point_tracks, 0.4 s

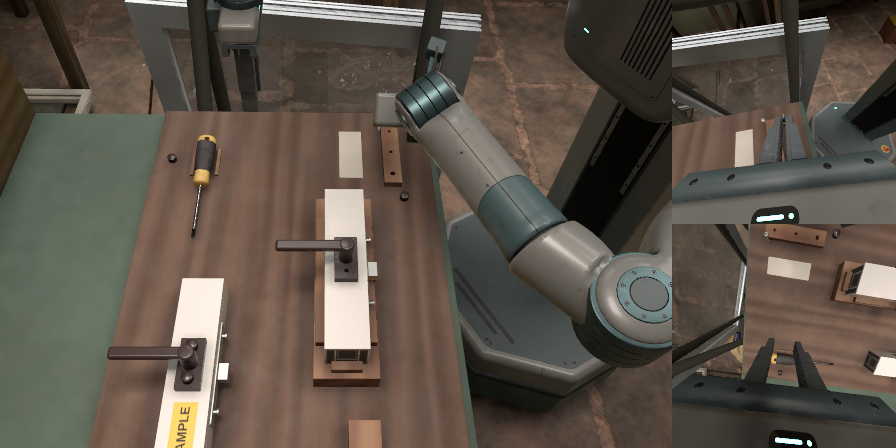R -131 -202 925, -2 60 80, 1 80 -60, 36. L 124 -182 1021, 2 -12 99, 100 5 -1, 7. Base. Camera 790, 2 -59 -80
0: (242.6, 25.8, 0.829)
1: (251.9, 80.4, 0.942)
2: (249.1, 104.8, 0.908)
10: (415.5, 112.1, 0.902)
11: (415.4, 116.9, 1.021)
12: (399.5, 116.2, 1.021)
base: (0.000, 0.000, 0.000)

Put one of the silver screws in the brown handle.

0: (234.9, 15.4, 0.843)
1: (244.9, 70.4, 0.956)
2: (241.9, 94.1, 0.923)
10: (395.5, 91.0, 0.806)
11: (395.3, 136.9, 0.917)
12: (382.2, 136.6, 0.917)
